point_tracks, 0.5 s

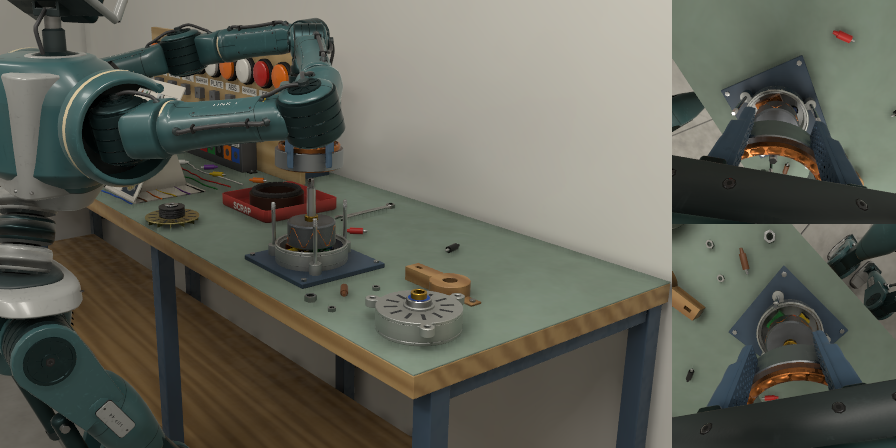R -47 -113 1553, 0 97 25, -100 1 -3, 57. L -51 -152 1681, 0 94 33, 100 0 1, 57. Base. Camera 1412, 0 -96 -29
0: (307.9, 92.3, 1.523)
1: (330.2, 159.7, 1.554)
2: (287.0, 160.1, 1.552)
10: (308.3, 82.5, 1.641)
11: (328.8, 144.4, 1.681)
12: (288.9, 144.5, 1.680)
base: (0.000, 0.000, 0.000)

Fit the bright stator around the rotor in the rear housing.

0: (310.1, 88.7, 1.522)
1: (332.1, 155.7, 1.557)
2: (289.7, 156.1, 1.556)
10: (309.2, 81.3, 1.620)
11: (330.1, 144.5, 1.655)
12: (290.3, 144.8, 1.655)
